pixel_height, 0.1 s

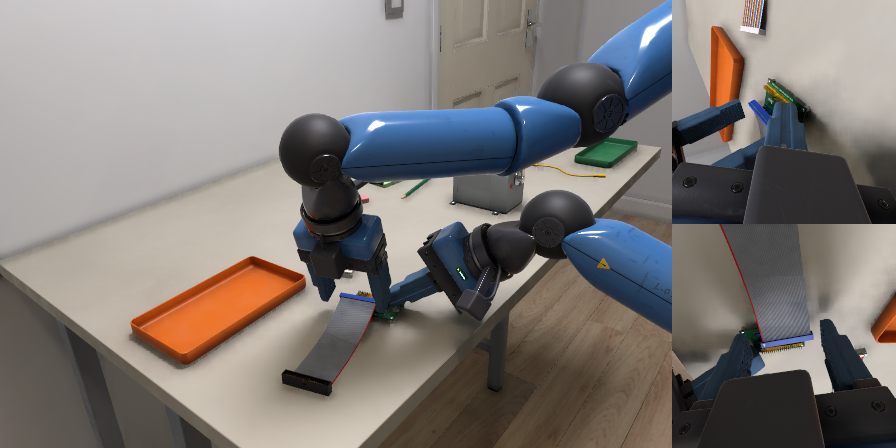R 1 375 600, 14 95 28, -90 1 43, 68. L 59 389 616, -73 57 36, 52 82 -25, 0. Camera 416, -3 42 91, 100 6 0

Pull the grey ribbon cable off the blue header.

R353294039507499496500 L398294025
